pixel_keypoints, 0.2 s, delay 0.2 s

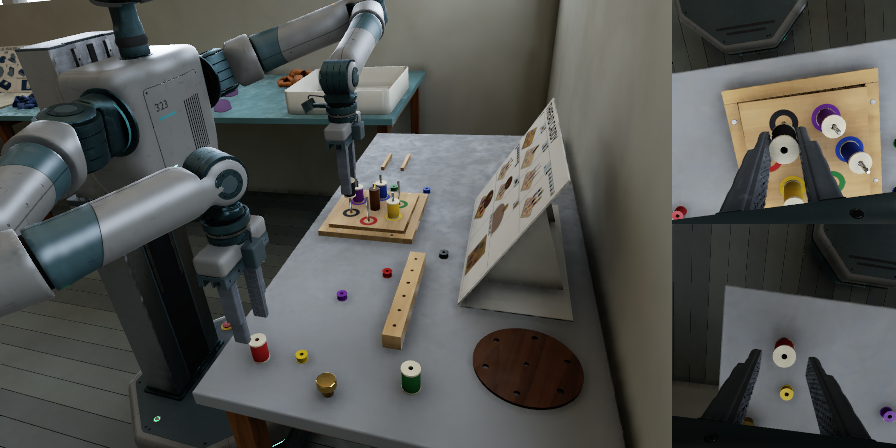R -137 159 758, 10 86 50, 33 -50 80, 52. L 31 -92 1126, 10 86 50, 32 -51 80, 28. Base. Camera 583, -10 -86 -50

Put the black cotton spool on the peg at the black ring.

R400554500404667500425623500 L508400521516461517511473522 B500500500
